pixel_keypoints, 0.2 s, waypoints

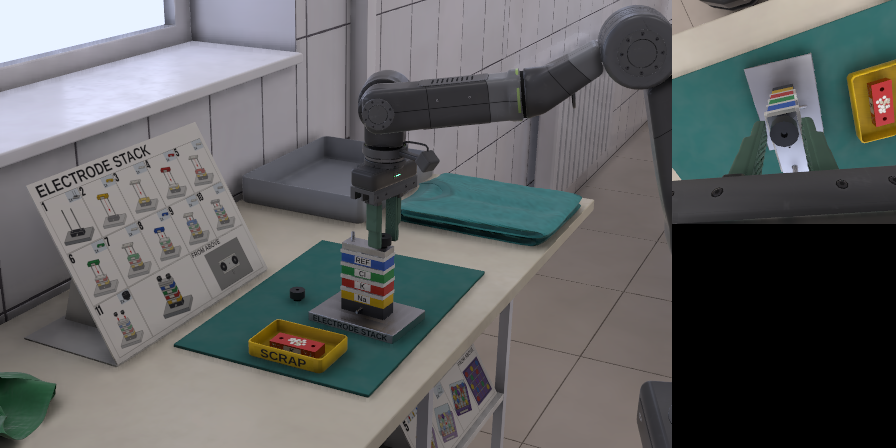R 75 20 1586, 0 94 35, -65 27 -71, 33. Camera 739, 0 -94 -35

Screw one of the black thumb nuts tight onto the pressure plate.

R547408500555510499537523502
